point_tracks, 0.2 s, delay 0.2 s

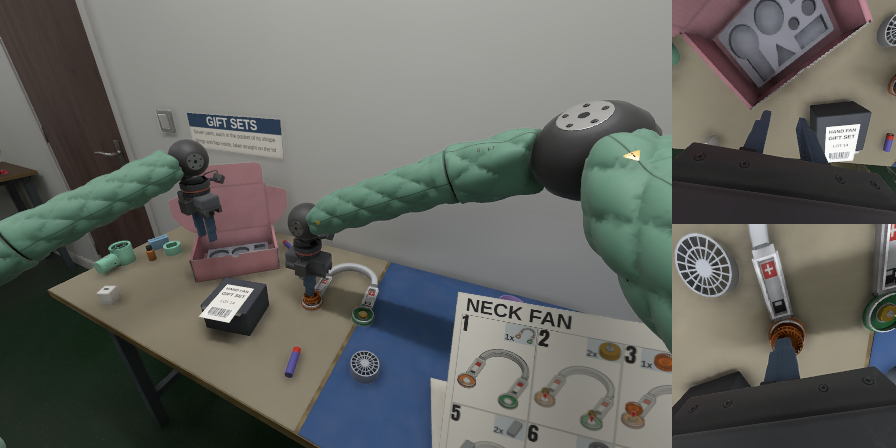R -70 178 760, 0 89 46, 92 18 -34, 0. L -351 28 770, 0 89 46, 84 25 -48, 36. Base. Camera 552, 0 -89 -46
0: (307.1, 251.8, 0.704)
1: (305.8, 288.3, 0.763)
2: (312.4, 290.2, 0.756)
10: (196.2, 192.0, 0.715)
11: (212.8, 236.1, 0.757)
12: (199.8, 230.5, 0.784)
base: (0.000, 0.000, 0.000)

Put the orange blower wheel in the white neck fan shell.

0: (307.6, 257.5, 0.712)
1: (306.1, 293.2, 0.771)
2: (312.7, 295.1, 0.764)
10: (196.4, 192.2, 0.716)
11: (212.9, 236.3, 0.758)
12: (200.0, 230.7, 0.785)
